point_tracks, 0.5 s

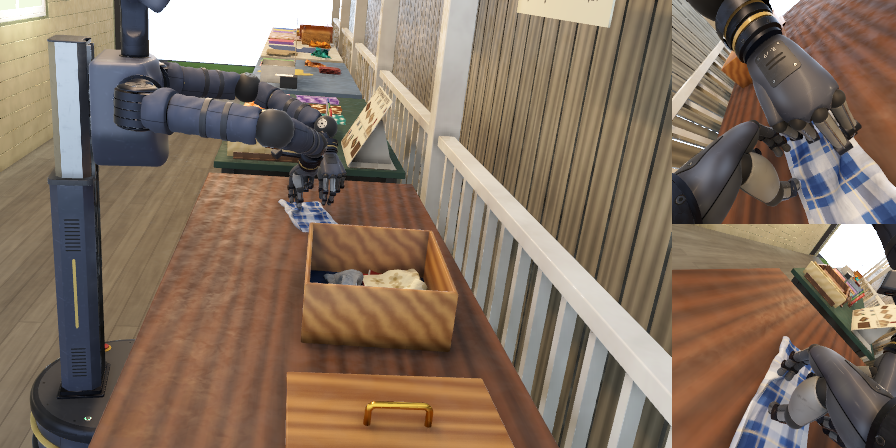R -116 -67 2069, -6 95 32, -29 -32 90, 40, tips 15 20 125, 24 74 126, 7 74 126, -10 40 66, -21 39 59. L -36 -79 2116, -11 94 34, -29 -35 89, 40, tips 15 -19 124, 24 -74 125, 6 -74 125, -10 -40 66, -22 -39 59. Base. Camera 686, 8 -94 -33
0: (297.6, 161.2, 2.031)
1: (298.4, 203.4, 2.042)
2: (293.6, 197.6, 2.096)
3: (0.015, 0.020, 0.125)
4: (0.024, 0.074, 0.126)
5: (0.007, 0.074, 0.126)
6: (-0.010, 0.040, 0.066)
7: (-0.021, 0.039, 0.059)
10: (327.2, 158.8, 2.076)
11: (320.5, 193.8, 2.143)
12: (326.0, 200.1, 2.090)
13: (0.015, -0.019, 0.124)
14: (0.024, -0.074, 0.125)
15: (0.006, -0.074, 0.125)
16: (-0.010, -0.040, 0.066)
17: (-0.022, -0.039, 0.059)
base: (0.000, 0.000, 0.000)

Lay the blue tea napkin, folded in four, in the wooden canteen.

0: (296.5, 160.8, 2.041)
1: (297.6, 202.8, 2.052)
2: (292.8, 197.0, 2.106)
7: (-0.022, 0.039, 0.060)
10: (328.0, 160.3, 2.068)
11: (321.3, 195.4, 2.135)
12: (326.8, 201.7, 2.082)
16: (-0.010, -0.041, 0.066)
